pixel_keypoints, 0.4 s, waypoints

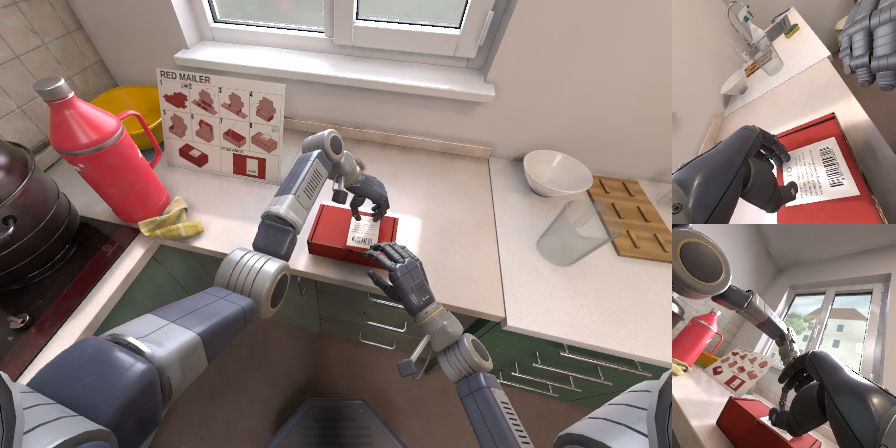R 75 87 608, -57 -26 78, -16 -90 -41, 36, tips 15 22 125, 21 72 125, 4 72 125, -12 73 122, -27 75 109. L 82 -19 752, -3 62 79, -100 4 -7, 29, tips 15 -25 124, 21 -68 125, 4 -69 125, -13 -69 122, -27 -72 109. Base. Head 0 52. Camera 1467, 0 -61 -79

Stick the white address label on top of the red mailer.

R579596501536576503533541499t500500500i500500500m500500500r500500500l500500500 L531464436514513444537512445t500499500i500500500m500500500l500500500 B500500500
